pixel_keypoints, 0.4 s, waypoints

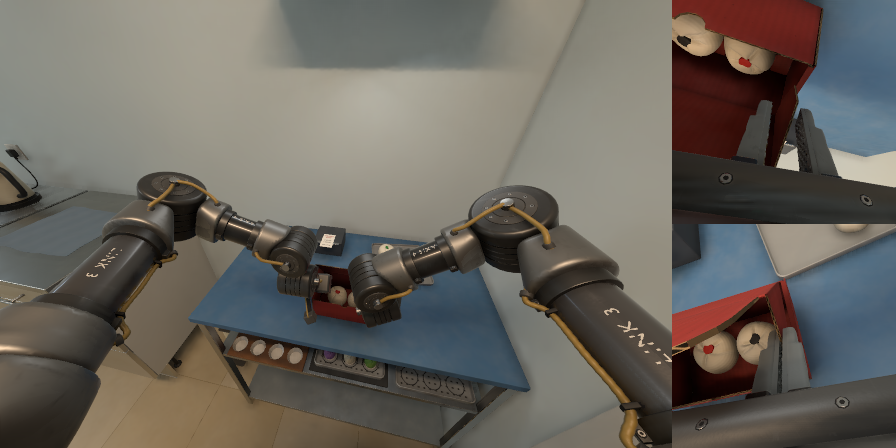R 118 203 659, 15 18 97, 97 18 -18, 1. L -58 184 686, 12 31 94, -99 -4 14, 24. Base. Camera 671, 0 -82 -58

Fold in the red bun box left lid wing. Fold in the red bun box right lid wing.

R540611500533599502543604499 L463572351465585376492579366 B500500500
